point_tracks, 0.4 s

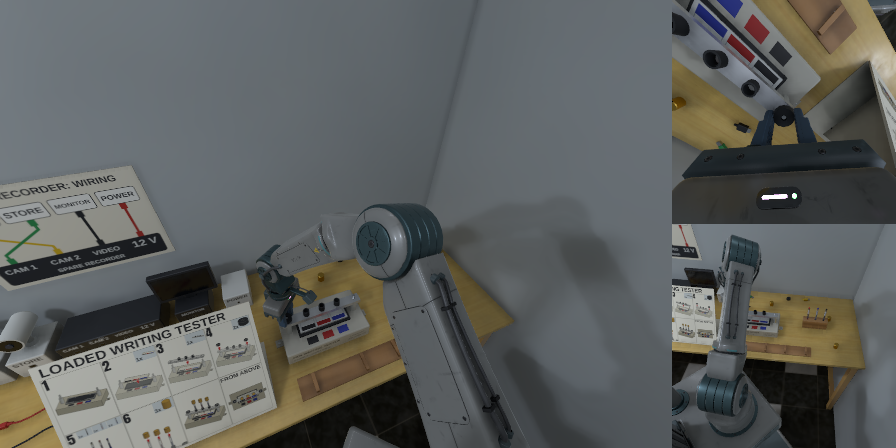R -141 265 779, 0 77 63, -34 59 -73, 29. Base. Camera 1571, 0 -78 -63
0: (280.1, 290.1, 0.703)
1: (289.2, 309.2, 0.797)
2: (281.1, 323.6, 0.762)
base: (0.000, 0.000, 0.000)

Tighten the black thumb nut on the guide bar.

0: (280.4, 290.3, 0.704)
1: (291.0, 307.3, 0.803)
2: (280.5, 326.1, 0.757)
